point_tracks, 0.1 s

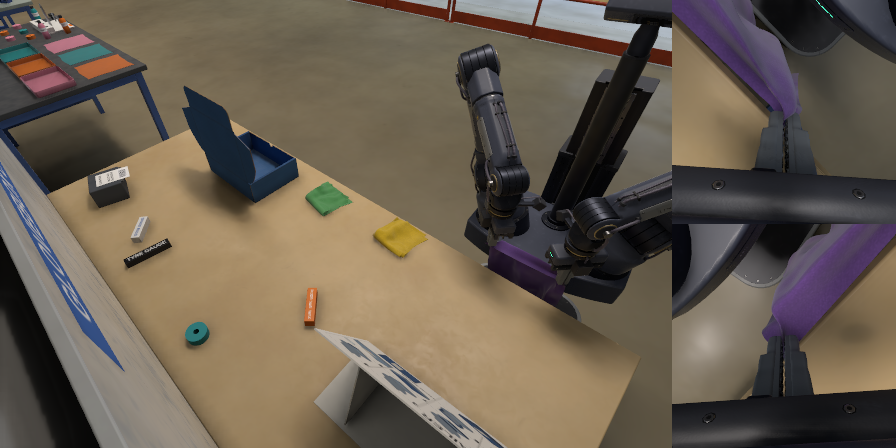R 435 46 1053, 12 66 74, -1 75 -66, 2. L 569 137 948, 13 67 73, 99 -8 -10, 2. Base. Camera 1675, -6 -71 -70
0: (499.7, 210.0, 0.964)
1: (490.1, 236.4, 1.060)
2: (492.2, 242.6, 1.046)
10: (578.2, 248.3, 0.860)
11: (566.4, 277.5, 0.947)
12: (557.1, 278.1, 0.950)
base: (0.000, 0.000, 0.000)

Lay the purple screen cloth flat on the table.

0: (493.8, 219.3, 0.965)
1: (485.8, 243.8, 1.062)
2: (487.6, 249.6, 1.050)
10: (571.2, 259.0, 0.862)
11: (560.5, 285.6, 0.951)
12: (552.1, 286.3, 0.954)
